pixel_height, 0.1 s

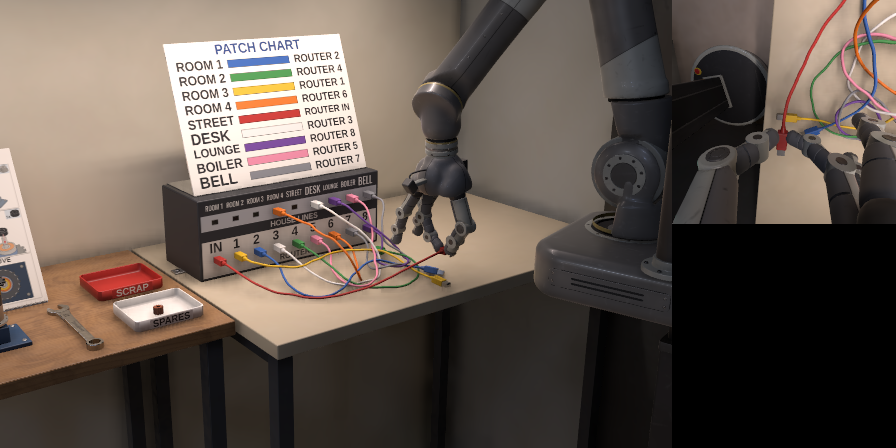R 204 515 1549, 6 100 5, -65 0 76, 8, tips 0 -19 175, 30 97 175, 0 13 177, -30 96 175. Base. Camera 604, 0 29 96, 100 0 0

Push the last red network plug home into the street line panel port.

R435234105499482500492t500524489i500499500m500464479r500499501 B500500500
